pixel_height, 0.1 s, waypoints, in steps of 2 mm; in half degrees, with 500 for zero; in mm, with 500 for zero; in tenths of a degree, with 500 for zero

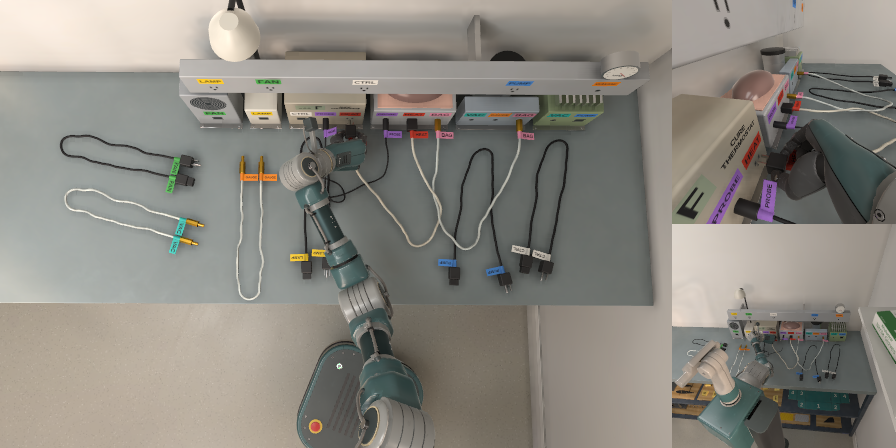R 42 1232 390, 5 77 63, 100 -2 -6, 10, tips 16 29 124, 15 64 125, 6 45 62, -10 43 56, -22 42 51. Base. Camera 2125, 0 99 13, 100 0 0

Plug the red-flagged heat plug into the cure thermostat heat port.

R349132447500499498490t503531487i507466483m500500500r500500500l500500500 B500499500
